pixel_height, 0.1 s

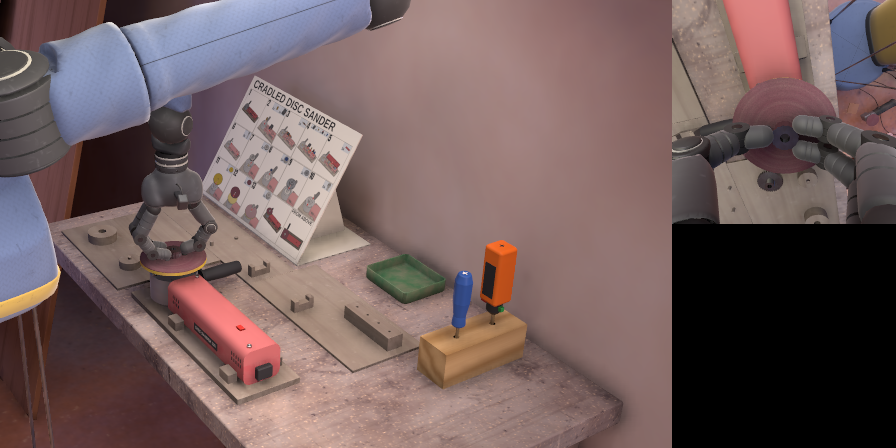R -260 924 1694, 0 100 0, -95 0 -32, 20, tips 0 -23 158, 15 18 159, -15 21 160. Base. Camera 1026, 2 45 89, 100 -5 0

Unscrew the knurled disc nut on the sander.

R172252101500451500485t500507497i500495498m500493497 B500500500
